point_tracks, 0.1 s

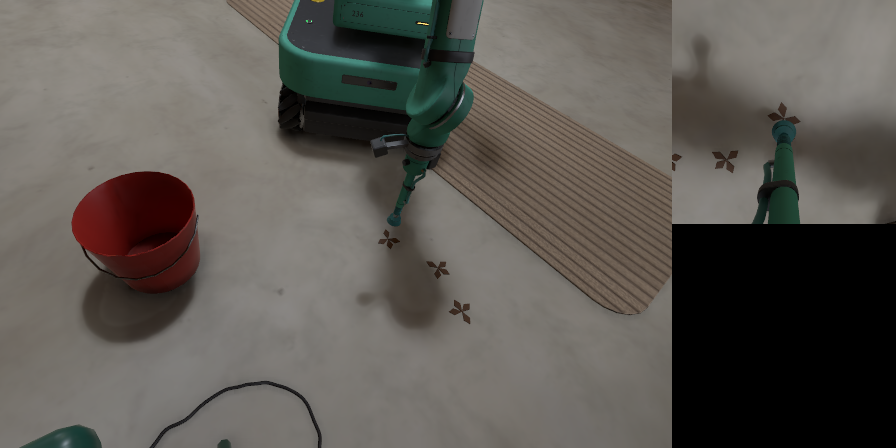R 132 -7 807, -11 62 78, -48 -72 50, 40. Camera 685, 10 -62 -78
0: (406.9, 182.7, 0.713)
1: (400.5, 229.5, 0.792)
2: (385.7, 210.7, 0.822)

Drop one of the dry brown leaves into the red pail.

0: (406.9, 182.7, 0.713)
1: (400.4, 229.4, 0.792)
2: (385.6, 210.6, 0.822)
